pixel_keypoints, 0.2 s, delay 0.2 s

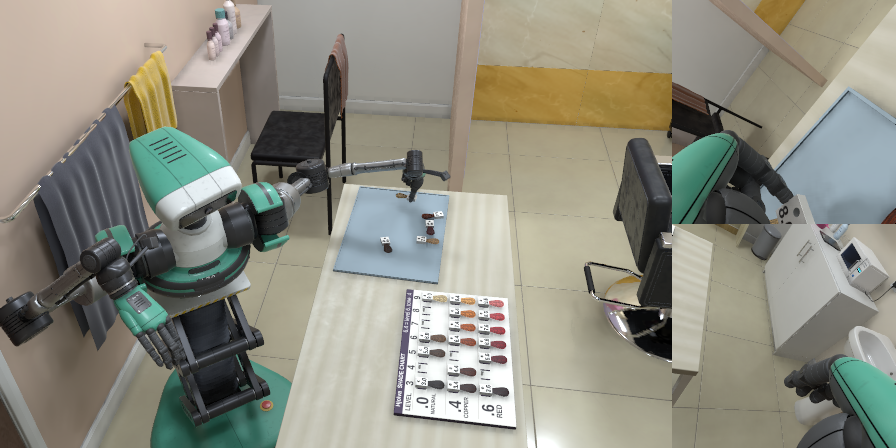R -361 246 1369, 3 80 60, 78 36 -51, 96, tips 15 -12 123, 21 106 124, 4 106 125, -13 107 122, -28 104 102. L 260 -99 2249, -15 75 64, -31 58 -75, 13, tips 15 -25 125, 15 -62 126, 6 -44 66, -10 -41 59, -21 -40 53. Base. Camera 2191, -2 -79 -61

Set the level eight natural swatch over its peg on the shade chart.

R313613500t500500500 L584421475575464480578460475t501492499i501507498m500500500r499499499l501501501 B500500500
